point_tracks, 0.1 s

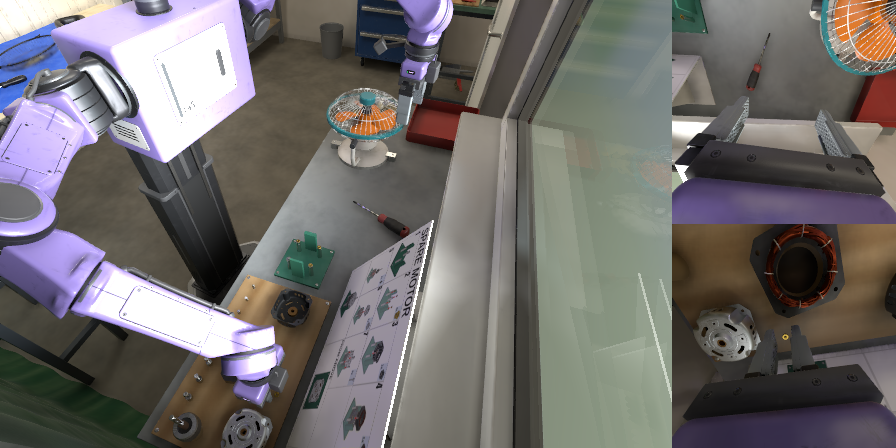R -133 321 669, -1 65 76, 33 -72 61, 22. L 178 -280 825, -1 65 76, 46 -67 58, 94. Base. Camera 755, 1 -65 -76
0: (257.2, 366.8, 0.577)
1: (262.3, 397.8, 0.656)
2: (272.1, 375.9, 0.682)
10: (418.4, 56.3, 0.734)
11: (416.4, 96.2, 0.858)
12: (400.6, 118.7, 0.792)
base: (0.000, 0.000, 0.000)

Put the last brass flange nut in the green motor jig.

0: (257.7, 367.0, 0.578)
1: (262.8, 398.0, 0.657)
2: (272.4, 376.1, 0.683)
10: (418.5, 56.2, 0.734)
11: (416.5, 96.1, 0.859)
12: (400.6, 118.6, 0.793)
